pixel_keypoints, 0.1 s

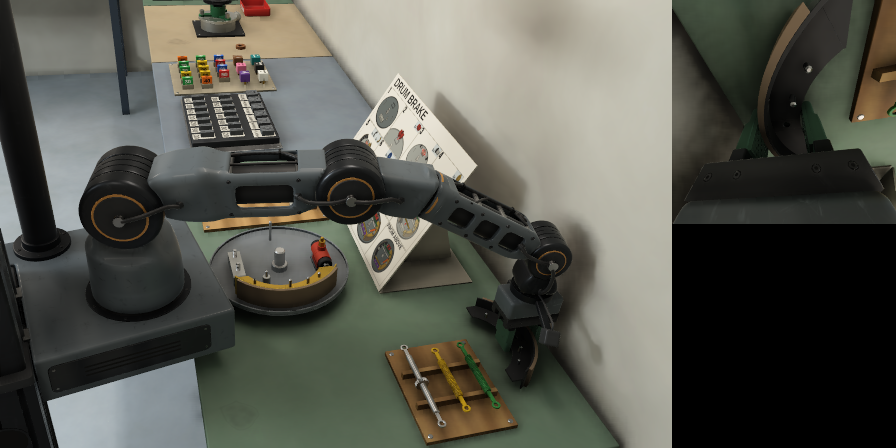R 312 196 1165, -8 83 55, -96 8 -26, 40. Base. Camera 807, 7 -83 -56

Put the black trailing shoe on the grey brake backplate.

R697563484693643484668649486 B500500500
